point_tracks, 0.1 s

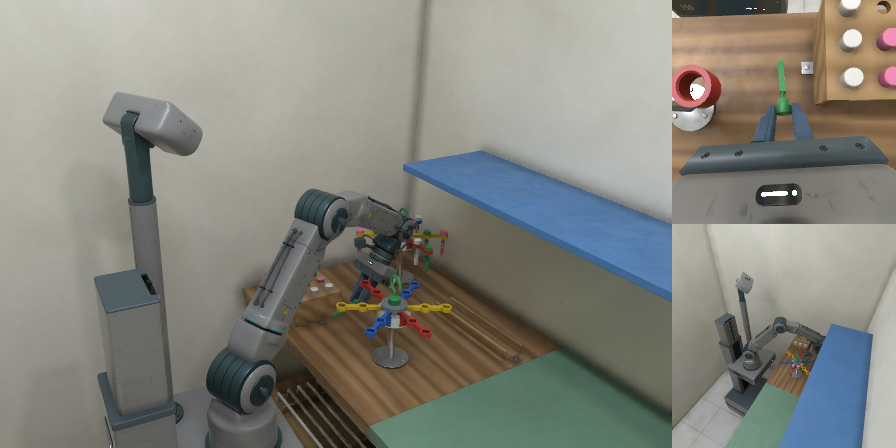R 58 203 1698, -46 89 8, -57 -36 74, 21. Base. Camera 934, 3 -91 -40
0: (377.9, 259.6, 1.689)
1: (361.6, 303.1, 1.683)
2: (352.4, 296.2, 1.713)
base: (0.000, 0.000, 0.000)

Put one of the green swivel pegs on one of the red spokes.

0: (375.8, 237.6, 1.664)
1: (362.4, 281.0, 1.682)
2: (357.7, 277.5, 1.697)
